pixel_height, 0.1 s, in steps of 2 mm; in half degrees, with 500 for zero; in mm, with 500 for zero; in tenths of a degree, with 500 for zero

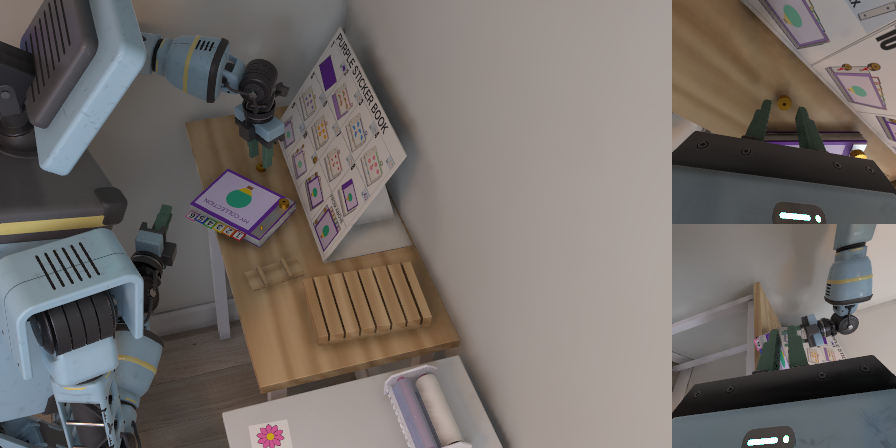R -291 1265 1183, 15 -3 99, 9 -100 -4, 12. L -115 1296 1394, 0 100 0, 69 0 -72, 35. Base. Camera 2154, 3 73 68, 100 -4 0

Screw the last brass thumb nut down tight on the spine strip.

R165213444500500500500 L260161421500500500500 B500500500
